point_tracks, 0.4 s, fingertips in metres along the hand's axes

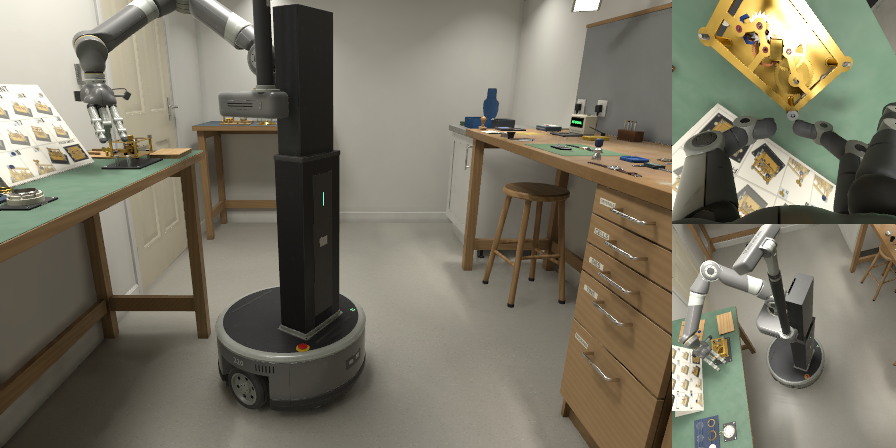R -761 -278 1426, 0 96 29, 64 23 -73, 19, tips 0 -22 158, 30 124 157, 0 21 161, -30 125 157. Base. Camera 1130, 0 -96 -30
0: (97.3, 100.2, 1.390)
1: (101.6, 137.7, 1.440)
2: (104.7, 138.7, 1.411)
3 thumb: (0.000, -0.022, 0.158)
4 index: (0.030, 0.124, 0.157)
5 middle: (0.000, 0.021, 0.161)
6 ring: (-0.030, 0.125, 0.157)
base: (0.000, 0.000, 0.000)

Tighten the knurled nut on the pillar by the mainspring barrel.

0: (102.1, 100.9, 1.388)
1: (106.3, 138.4, 1.437)
2: (109.2, 139.4, 1.410)
3 thumb: (0.000, -0.021, 0.158)
4 index: (0.030, 0.124, 0.158)
5 middle: (0.000, 0.020, 0.160)
